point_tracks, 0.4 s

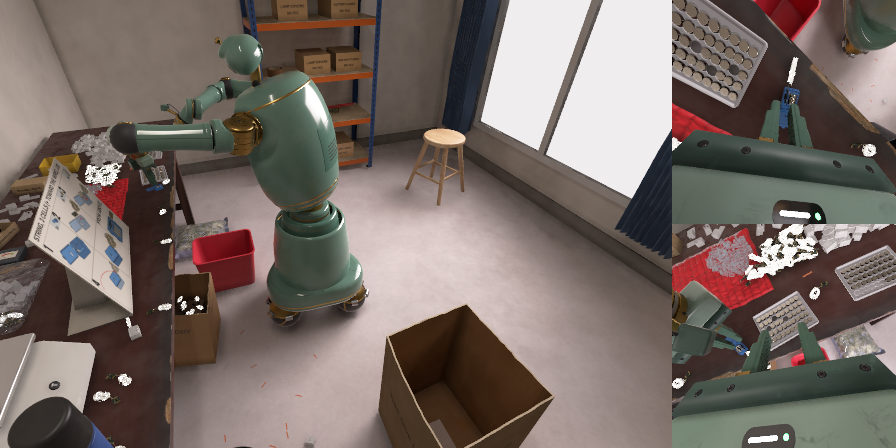R -706 -320 1469, -71 63 33, -14 -58 80, 38. L -727 -169 1414, 7 75 65, 74 40 -54, 13. Base. Camera 1450, 0 -81 -59
0: (179.9, 124.4, 1.430)
1: (161.6, 148.2, 1.446)
2: (165.1, 142.4, 1.493)
10: (138.4, 153.8, 1.336)
11: (153.5, 181.8, 1.405)
12: (149.7, 179.0, 1.423)
base: (0.000, 0.000, 0.000)

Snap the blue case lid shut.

0: (179.3, 132.2, 1.427)
1: (162.5, 158.2, 1.423)
2: (161.4, 152.6, 1.466)
10: (122.6, 160.3, 1.302)
11: (147.1, 183.0, 1.387)
12: (143.7, 180.5, 1.403)
